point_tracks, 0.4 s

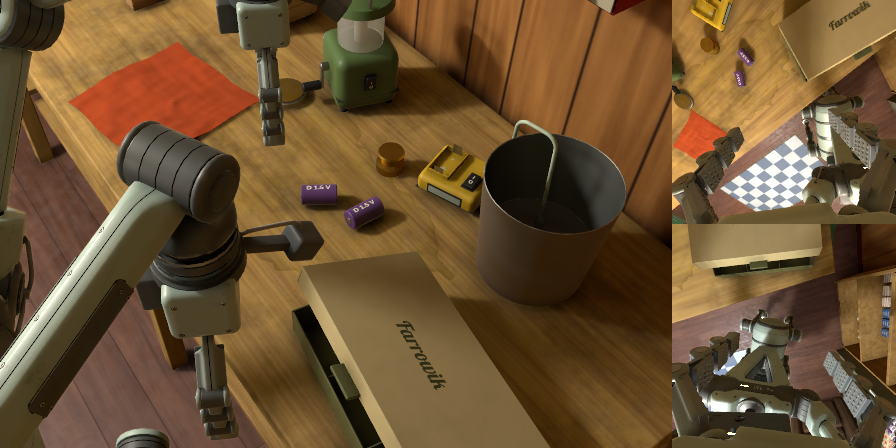R -100 126 673, 0 65 76, 12 75 -65, 116. L -77 -139 901, 0 65 76, 12 75 -65, 116. Camera 949, 0 -65 -76
0: (204.0, 285.0, 0.582)
1: (220.7, 302.0, 0.717)
2: (223.7, 436.7, 0.629)
10: (262.4, 19.1, 0.810)
11: (273.9, 145.0, 0.857)
12: (266.8, 70.0, 0.945)

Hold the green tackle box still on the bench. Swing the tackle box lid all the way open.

0: (213.9, 304.1, 0.606)
1: (236.9, 331.1, 0.729)
2: (244.4, 423.7, 0.668)
10: (253.1, 50.7, 0.823)
11: (273.5, 158.9, 0.885)
12: (265.8, 104.5, 0.946)
